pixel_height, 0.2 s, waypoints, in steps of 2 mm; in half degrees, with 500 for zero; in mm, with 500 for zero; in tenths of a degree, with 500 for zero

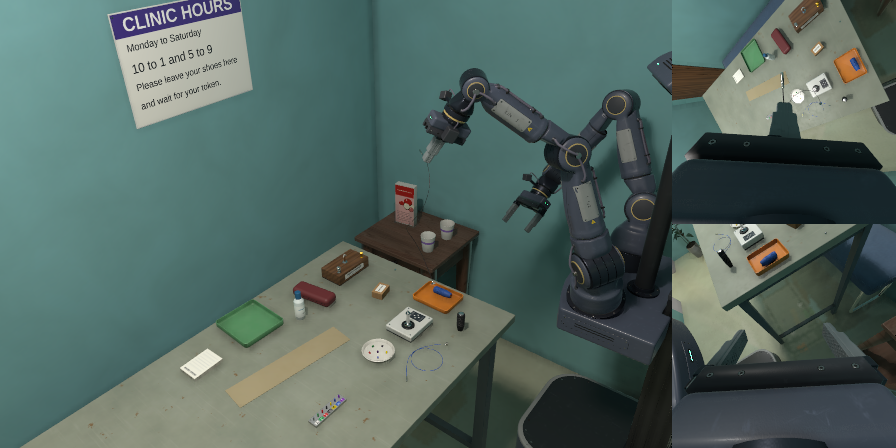R 577 1041 1717, -65 65 -39, -38 16 91, 110. L 206 614 1380, -48 87 10, 87 46 17, 0. Base. Camera 1994, -3 50 86, 100 7 0

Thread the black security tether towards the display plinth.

R516223476500500500500 L427156690500500500500 B506494502
